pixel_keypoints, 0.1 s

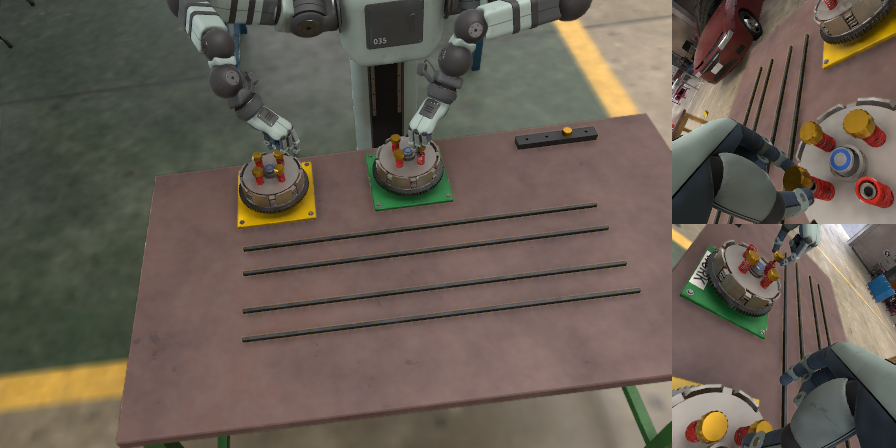R -120 -171 1302, 9 62 78, 91 27 -32, 35, tips 12 6 105, 12 72 106, 5 36 62, -9 34 55. L 194 -180 1307, 9 64 77, 66 -61 43, 10, tips 13 -24 104, 13 -54 105, 6 -38 52, -8 -35 47. Base. Camera 1052, -9 -62 -78

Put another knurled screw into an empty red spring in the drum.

R437326500435382501458392499t500500500i500500500m500500499r500500499 L585321503586380501580386504t502483494i502516494m500500500r500500500 B500500500
